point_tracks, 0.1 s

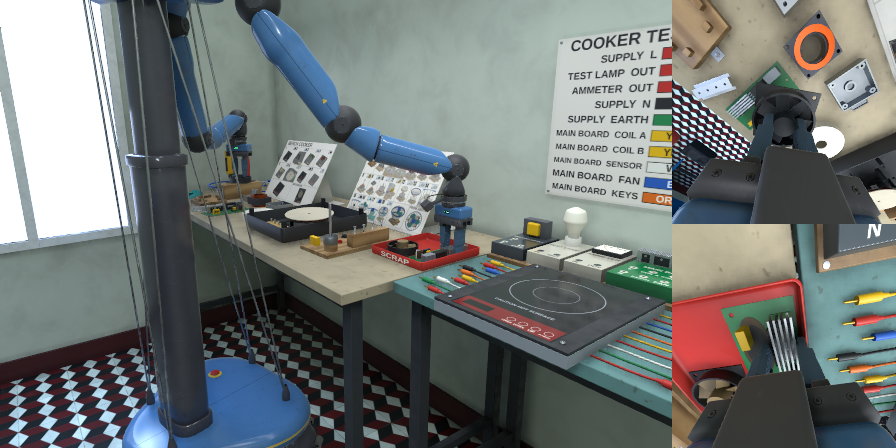R 321 69 1295, 2 97 24, 57 18 -80, 37. L -399 -210 1945, 1 98 22, 97 5 -25, 31. Base. Camera 412, -2 -97 -24
0: (452.4, 205.4, 1.267)
1: (442.9, 245.5, 1.318)
2: (458.8, 250.2, 1.272)
10: (237.8, 143.6, 1.919)
11: (244.9, 172.9, 1.939)
12: (233.8, 172.6, 1.952)
base: (0.000, 0.000, 0.000)

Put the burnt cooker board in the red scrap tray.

0: (452.7, 202.2, 1.264)
1: (441.9, 242.2, 1.319)
2: (460.4, 247.5, 1.266)
10: (238.4, 143.7, 1.914)
11: (244.4, 173.1, 1.935)
12: (235.6, 172.9, 1.945)
